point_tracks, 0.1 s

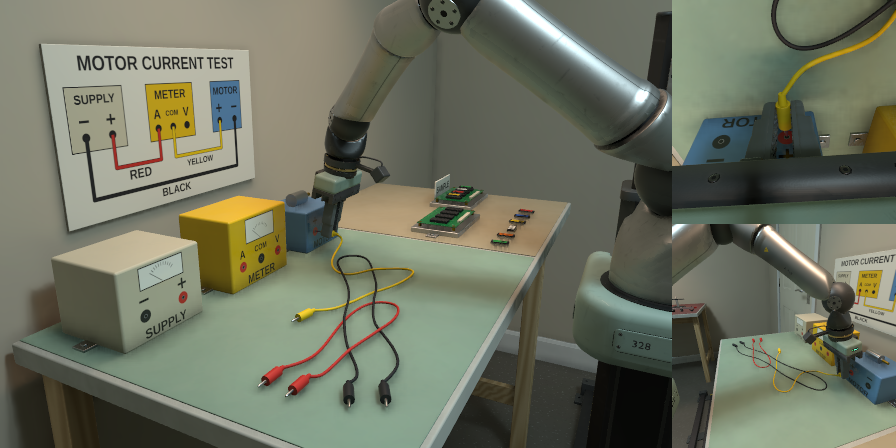R -13 11 1090, -17 91 37, -48 25 -84, 12. Base. Camera 363, -1 -96 -28
0: (338.9, 171.6, 1.046)
1: (332.5, 226.6, 1.103)
2: (324.7, 230.7, 1.077)
base: (0.000, 0.000, 0.000)

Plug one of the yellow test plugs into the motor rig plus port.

0: (336.8, 171.4, 1.048)
1: (328.6, 227.0, 1.101)
2: (323.7, 229.5, 1.084)
